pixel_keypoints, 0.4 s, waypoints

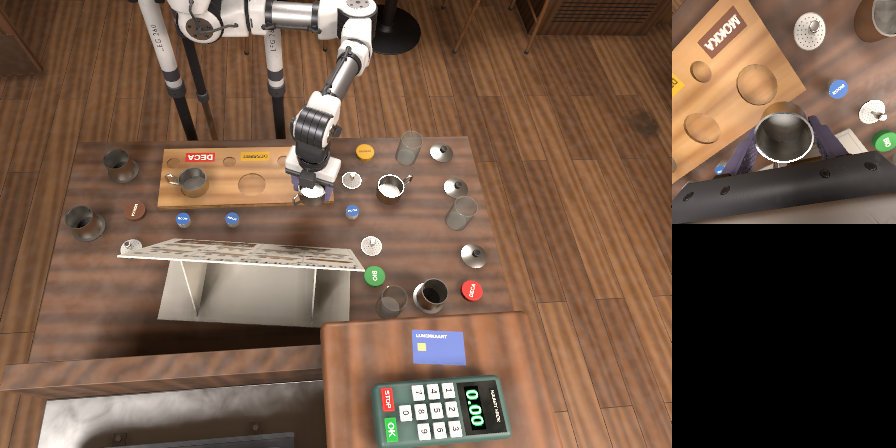R -55 -80 1023, -6 46 89, 95 31 -10, 66. Base. Camera 973, 7 -44 -89

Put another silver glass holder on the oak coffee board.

R427378510422408517442441501
